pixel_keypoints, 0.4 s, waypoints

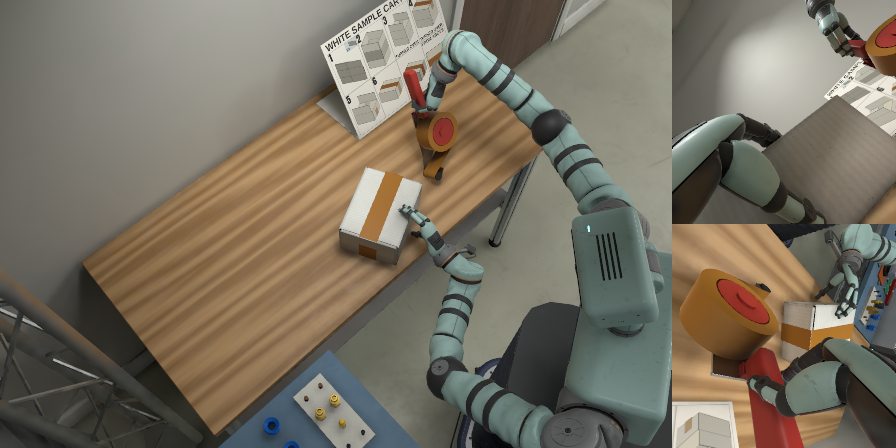R 210 -317 1577, -53 0 85, -4 100 -3, 0, tips 39 33 100, 17 49 107, 4 38 102. L 189 -6 1552, -60 -33 73, 35 72 61, 78, tips 13 6 105, 18 -85 106, 3 -85 105. Base. Camera 1419, -4 -49 -87

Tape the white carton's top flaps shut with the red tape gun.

R607297510583306515582316514t480522492i499478490m500499500 L605520502576513500567478506t500500499i500512502m500511500 B500500500
